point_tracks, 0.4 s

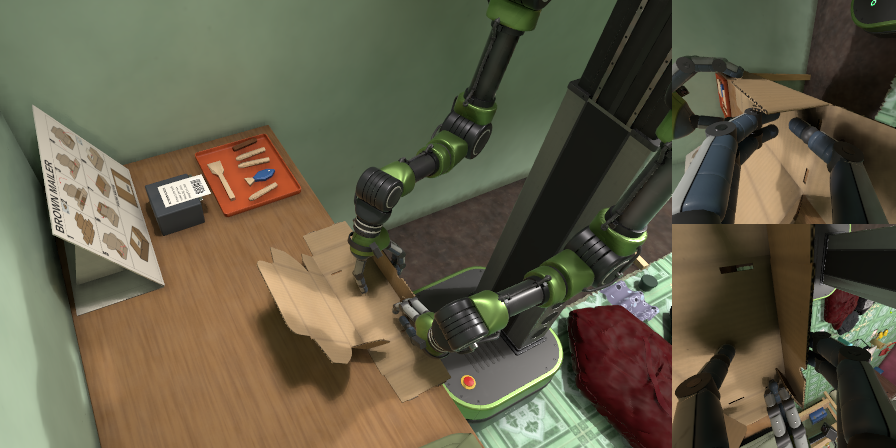R 117 112 1196, 39 65 65, 84 -54 3, 69, tips 0 -65 148, 12 20 147, -12 23 146. L 148 202 1140, -40 -19 90, 22 93 30, 10, tips 0 14 145, 12 -13 147, -12 -13 147. Base. Camera 1019, 5 -65 -76
0: (367.2, 238.8, 1.118)
1: (369.2, 281.8, 1.194)
2: (401.3, 260.9, 1.197)
3: (0.000, -0.065, 0.148)
4: (0.012, 0.020, 0.147)
5: (-0.012, 0.023, 0.146)
10: (433.2, 335.0, 1.032)
11: (403.3, 320.2, 1.144)
12: (400.8, 308.3, 1.135)
13: (0.000, 0.014, 0.145)
14: (0.012, -0.013, 0.147)
15: (-0.012, -0.013, 0.147)
base: (0.000, 0.000, 0.000)

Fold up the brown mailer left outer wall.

0: (366.8, 244.3, 1.131)
1: (375.6, 282.7, 1.211)
2: (401.3, 264.1, 1.209)
3: (0.000, -0.048, 0.151)
4: (0.012, 0.018, 0.147)
5: (-0.012, 0.019, 0.145)
10: (435.6, 343.8, 1.016)
11: (406.7, 337.4, 1.136)
12: (400.1, 302.8, 1.108)
13: (0.000, 0.045, 0.145)
14: (0.012, -0.054, 0.144)
15: (-0.012, -0.042, 0.147)
